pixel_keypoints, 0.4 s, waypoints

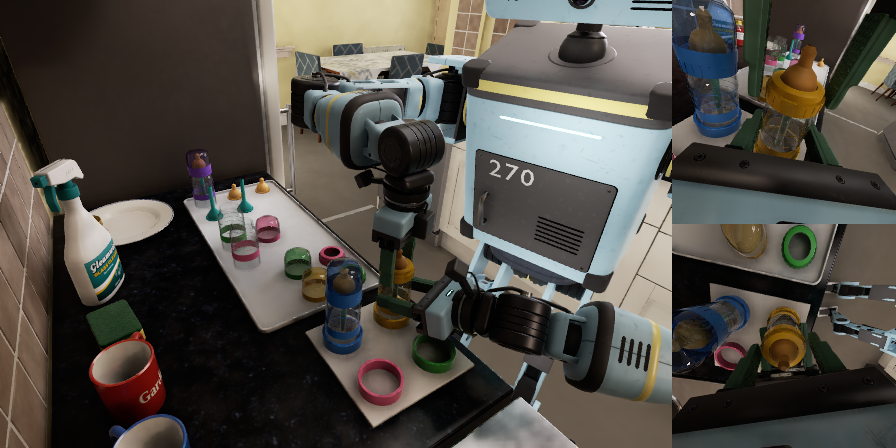R 102 71 652, -1 86 52, 56 -43 71, 66. L 101 117 680, -74 -10 66, 64 -40 65, 55. Base. Camera 516, 1 -86 -52

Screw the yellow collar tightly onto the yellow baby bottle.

R567468500562587490558540509 L621624500567584498545614503
